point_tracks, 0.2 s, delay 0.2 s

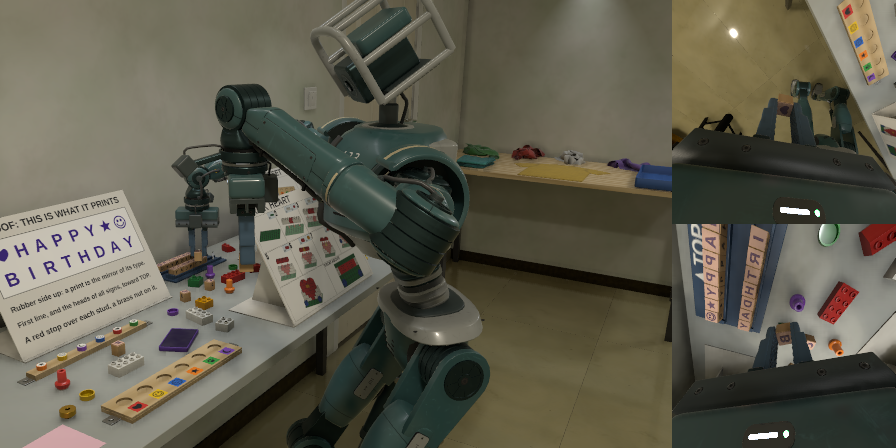R -375 74 1747, -3 97 26, 100 1 7, 19. L -129 42 928, -1 96 27, -17 -27 95, 19. Base. Camera 633, 2 -96 -27
0: (196.4, 207.5, 1.716)
1: (190.5, 250.2, 1.746)
2: (204.9, 250.3, 1.749)
10: (244.0, 170.2, 0.895)
11: (245.5, 247.7, 0.946)
12: (246.7, 256.0, 0.909)
base: (0.000, 0.000, 0.000)

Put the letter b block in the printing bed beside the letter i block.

0: (204.4, 198.9, 1.815)
1: (200.9, 238.8, 1.852)
2: (209.9, 240.1, 1.842)
10: (243.9, 170.1, 0.895)
11: (245.6, 248.5, 0.942)
12: (246.5, 255.0, 0.913)
